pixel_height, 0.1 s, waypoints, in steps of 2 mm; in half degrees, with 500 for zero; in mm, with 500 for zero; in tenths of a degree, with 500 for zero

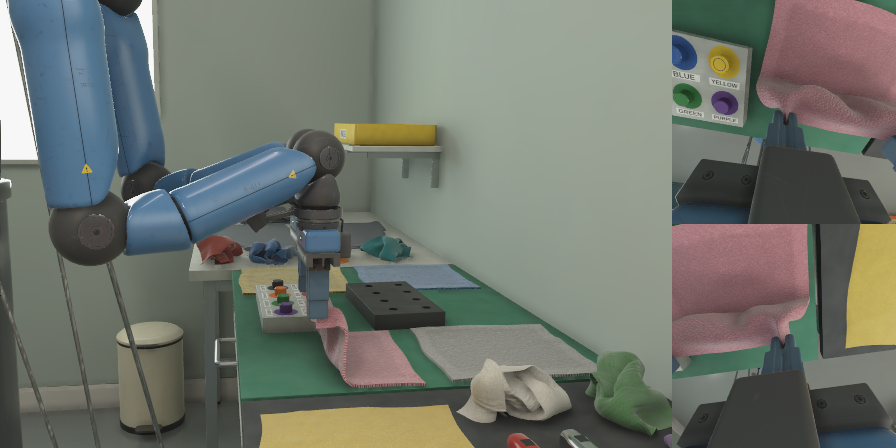R -24 275 957, 0 100 0, 19 0 -98, 4. L -45 275 1110, 0 100 0, 19 0 -98, 4. Base. Camera 1181, 0 15 99, 100 -1 0

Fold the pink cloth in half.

R339307453500500500496 L327281454500500499496 B500500500
